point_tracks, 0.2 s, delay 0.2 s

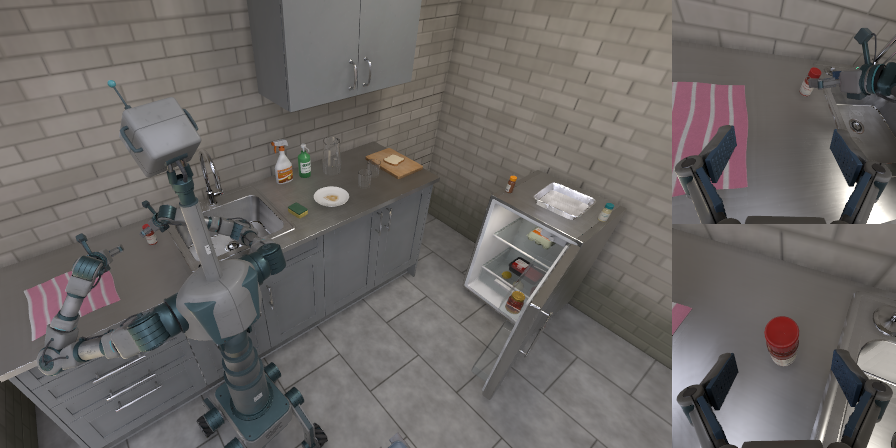R -852 21 1677, -65 29 70, 48 -55 68, 96. L -862 112 1364, -31 -14 94, 87 -43 23, 96. Base. Camera 1331, 0 -78 -62
0: (158.8, 220.0, 1.593)
1: (140.0, 234.8, 1.638)
2: (160.7, 220.8, 1.716)
10: (96.1, 260.2, 1.252)
11: (121.4, 245.9, 1.378)
12: (90.1, 259.8, 1.351)
base: (0.000, 0.000, 0.000)

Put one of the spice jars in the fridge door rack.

0: (155.6, 223.4, 1.626)
1: (137.1, 237.7, 1.670)
2: (157.5, 223.8, 1.748)
